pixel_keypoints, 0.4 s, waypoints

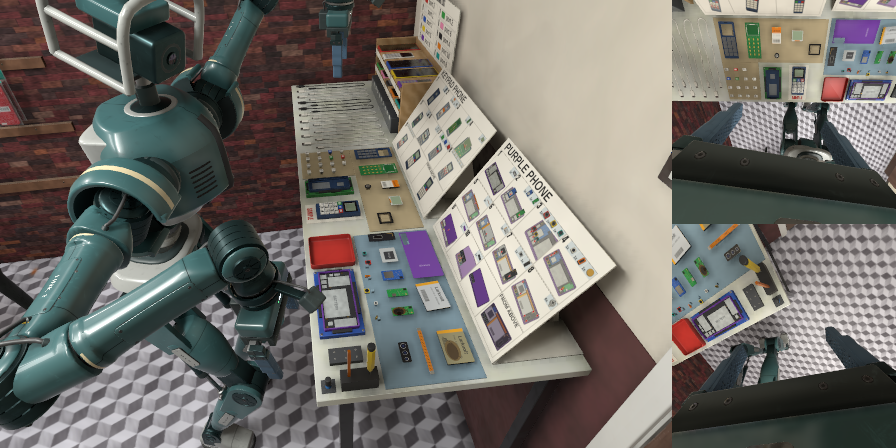R -82 175 676, 18 68 71, -13 73 -67, 110. L 10 -385 1025, 2 76 65, -11 65 -75, 110. Base. Camera 776, -2 -76 -65

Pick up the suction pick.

R444550612465578591469667586 L503176500 B500500500
